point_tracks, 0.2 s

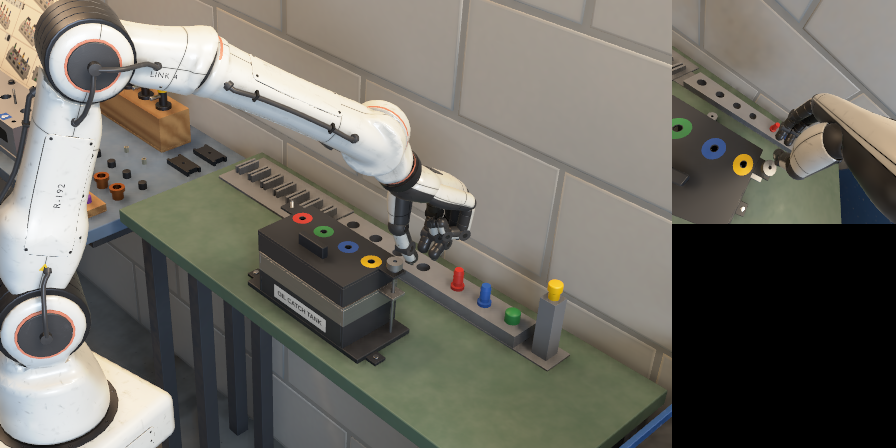R 130 44 1602, -3 84 54, 73 -35 58, 18, tips 23 54 173, 33 93 178, 9 93 177, -14 57 93, -30 55 85. Base. Camera 1059, 2 -84 -54
0: (422.8, 185.3, 1.537)
1: (408.9, 255.1, 1.591)
2: (425.4, 246.3, 1.613)
3: (0.023, 0.054, 0.173)
4: (0.033, 0.093, 0.178)
5: (0.009, 0.093, 0.177)
6: (-0.014, 0.057, 0.093)
7: (-0.030, 0.055, 0.085)
base: (0.000, 0.000, 0.000)

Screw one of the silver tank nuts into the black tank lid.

0: (417.5, 191.6, 1.523)
1: (400.7, 263.3, 1.573)
2: (423.6, 251.0, 1.603)
3: (0.022, 0.041, 0.176)
7: (-0.030, 0.056, 0.084)
base: (0.000, 0.000, -0.001)
